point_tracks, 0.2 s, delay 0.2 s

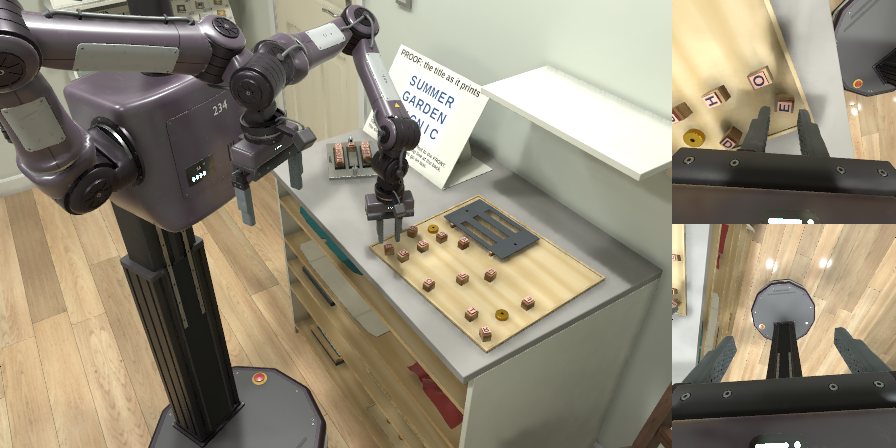R -104 -41 999, 4 79 62, -59 52 -62, 110. L 131 31 1490, 5 79 61, -99 10 -5, 30. Base. Camera 1004, -4 -79 -62
0: (264.0, 134.3, 0.925)
1: (296.9, 179.4, 1.039)
2: (245.6, 218.1, 0.958)
10: (388.4, 196.1, 1.416)
11: (378.0, 236.8, 1.489)
12: (398.0, 234.8, 1.491)
base: (0.000, 0.000, 0.000)

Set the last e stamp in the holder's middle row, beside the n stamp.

0: (264.2, 134.5, 0.924)
1: (297.1, 179.5, 1.039)
2: (245.8, 218.3, 0.958)
10: (388.5, 197.7, 1.418)
11: (378.0, 238.2, 1.491)
12: (398.0, 236.1, 1.493)
